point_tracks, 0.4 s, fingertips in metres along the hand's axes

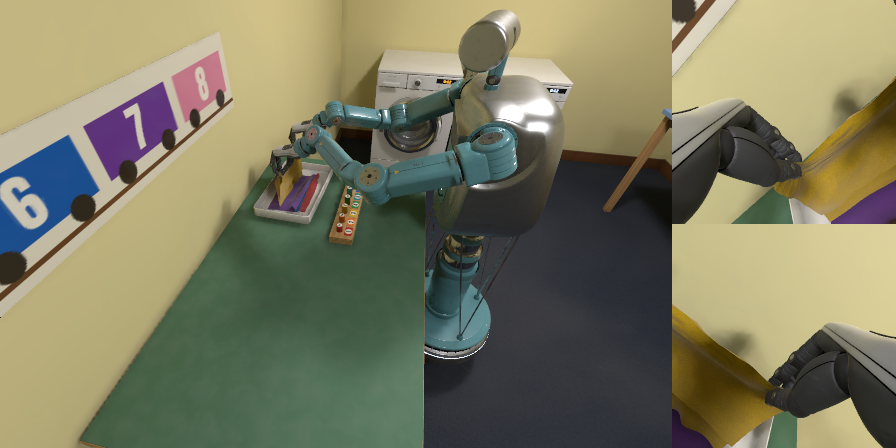R -163 -313 1366, -30 67 68, -92 -38 -3, 0, tips 15 35 125, 21 49 125, 4 51 125. L -203 -192 1219, -28 68 68, 93 37 1, 0, tips 15 -39 125, 23 -50 126, 5 -49 126. Base. Camera 818, 1 -75 -66
0: (301.9, 120.7, 1.284)
1: (297.5, 147.5, 1.366)
2: (293.0, 145.6, 1.366)
3 thumb: (0.015, 0.035, 0.125)
4 index: (0.021, 0.049, 0.125)
5 middle: (0.004, 0.051, 0.125)
10: (285.1, 142.7, 1.137)
11: (281.9, 171.3, 1.219)
12: (276.8, 169.3, 1.219)
13 thumb: (0.015, -0.039, 0.125)
14 index: (0.023, -0.050, 0.126)
15 middle: (0.005, -0.049, 0.126)
base: (0.000, 0.000, 0.000)

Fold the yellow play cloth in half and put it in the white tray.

0: (304.6, 113.5, 1.263)
1: (302.1, 141.8, 1.345)
2: (297.4, 140.2, 1.345)
3 thumb: (0.016, 0.051, 0.120)
4 index: (0.020, 0.041, 0.122)
5 middle: (0.004, 0.047, 0.123)
10: (289.4, 136.4, 1.117)
11: (287.9, 166.6, 1.199)
12: (282.7, 164.9, 1.199)
13 thumb: (0.017, -0.057, 0.119)
14 index: (0.020, -0.039, 0.120)
15 middle: (0.005, -0.045, 0.123)
